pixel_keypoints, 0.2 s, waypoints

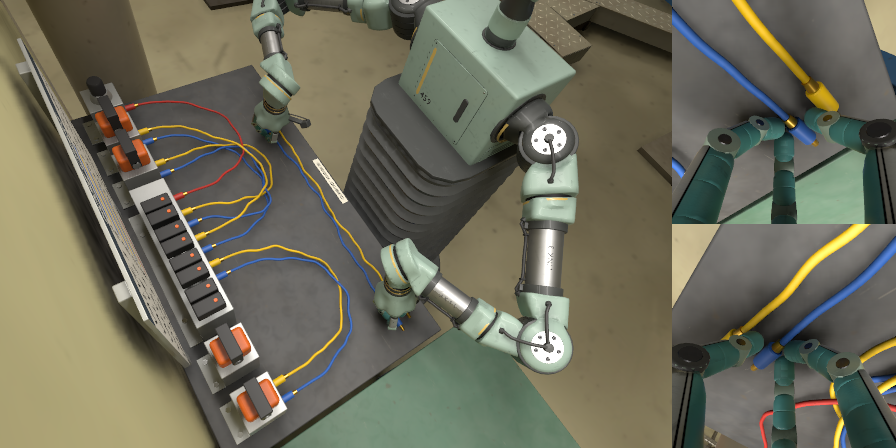R -194 -258 1188, -27 27 92, -65 65 -38, 14, tips 0 -28 147, 8 4 147, -7 4 147. L 130 220 989, 1 62 78, 91 -32 25, 14, tips 0 28 146, 7 -4 146, -8 -4 147. Base. Camera 962, 15 -47 -87

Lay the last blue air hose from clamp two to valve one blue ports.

R437331500435360499428368501t500500500i499500500m501500500 L559600500559634499548640501t500497502i500498500m500500499 B500500500
